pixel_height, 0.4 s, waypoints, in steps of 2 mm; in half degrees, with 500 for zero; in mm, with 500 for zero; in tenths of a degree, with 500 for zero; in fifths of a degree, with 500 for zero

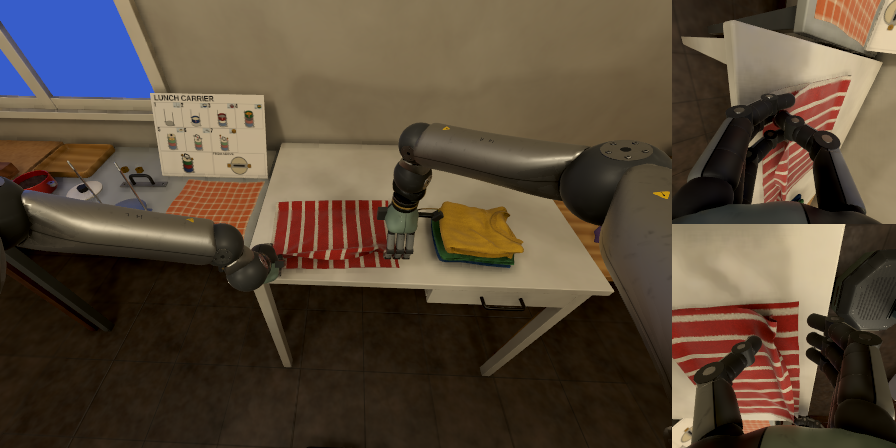R 153 610 495, -2 100 3, 2 3 -100, 52, tips 0 -36 145, 23 34 146, 0 34 147, -23 34 147. L -174 647 470, -3 75 66, -2 -66 75, 0, tips 0 -2 143, 23 2 143, 0 -15 149, -23 4 144. Base. Head 2 47. Camera 1510, 0 73 68, 100 0 0

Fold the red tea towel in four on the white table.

R393241454500500500501t500500500i500500500m500500500r500499500 Lt500491495i500500500m500516494r500501500 B500500500
